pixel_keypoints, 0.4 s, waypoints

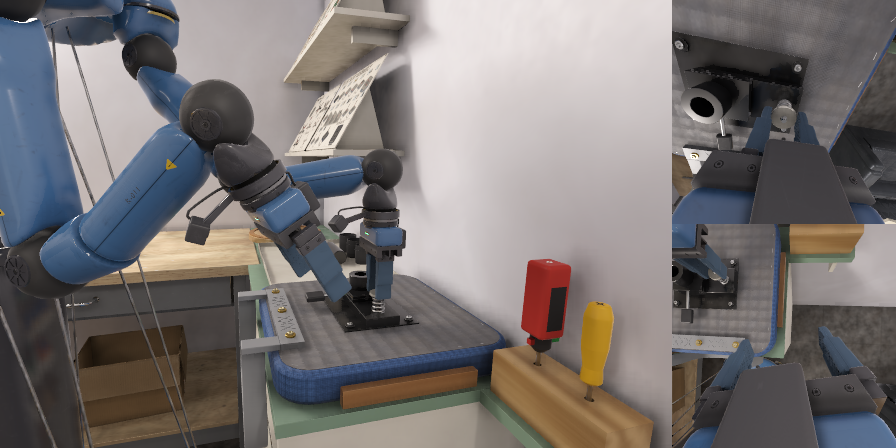R -23 66 486, 46 80 38, 46 15 -87, 94. L 81 122 718, 0 98 17, 26 17 -95, 35. Base. Camera 368, 1 -98 -17

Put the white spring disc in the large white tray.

R432459502 L543487497543583521539579475 B500500500
